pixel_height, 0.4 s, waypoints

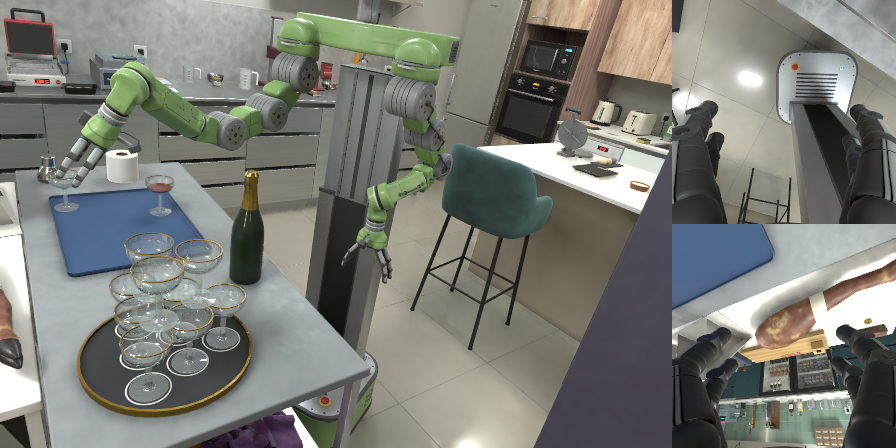R -563 423 1047, -52 85 -10, 19 0 -98, 104, tips 19 -60 147, 18 60 147, -18 60 147, -18 -60 147. L 205 739 1292, 0 100 0, -87 0 50, 126, tips 18 74 147, 18 -74 147, -18 -74 147, -18 74 147. Base. Camera 744, 6 42 91, 99 -14 0

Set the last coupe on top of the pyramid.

R058162285500511502501t500499500i500500500m500500500r500500500 L366268005 B500500500
